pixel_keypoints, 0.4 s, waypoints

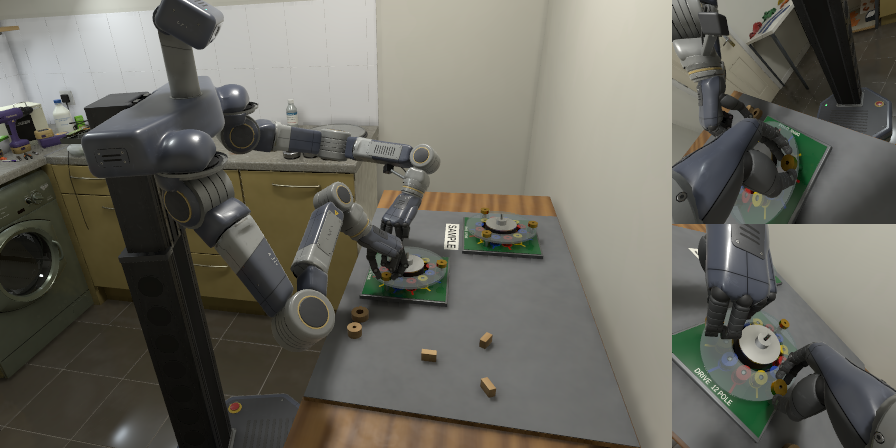R 122 119 1140, 7 89 46, 100 -6 -5, 20, tips 13 28 124, 23 63 125, 6 63 125, -10 42 56, -22 42 51. L 157 53 1266, 6 89 45, 69 -37 63, 20, tips 15 -29 124, 24 -65 125, 6 -63 125, -10 -42 56, -22 -42 51. Base. Camera 707, -6 -89 -45

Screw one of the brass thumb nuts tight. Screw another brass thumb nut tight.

R548507501543578487555566513t500498499i500503500m500503500r500500500l501499501 L557467500557521507558534494t501501499i500498500m500498500r500500500l500500500 B500500500
